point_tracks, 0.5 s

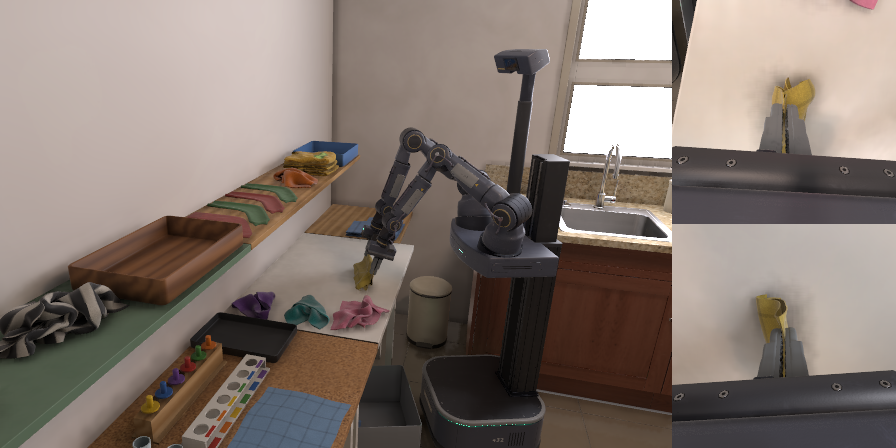R 141 132 2204, -31 90 29, 95 28 16, 3. L 153 194 2025, -31 90 29, -95 -27 -16, 3. Base. Camera 1670, 1 -94 -33
0: (375.7, 228.4, 2.168)
1: (364.2, 251.8, 2.202)
2: (369.0, 253.2, 2.205)
10: (382.2, 244.2, 1.990)
11: (369.7, 269.5, 2.023)
12: (375.0, 271.0, 2.027)
base: (0.000, 0.000, 0.000)

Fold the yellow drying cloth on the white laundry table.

0: (389.7, 238.6, 2.188)
1: (374.7, 260.1, 2.218)
2: (379.5, 262.2, 2.223)
10: (397.6, 255.2, 2.010)
11: (381.1, 278.3, 2.039)
12: (386.4, 280.6, 2.044)
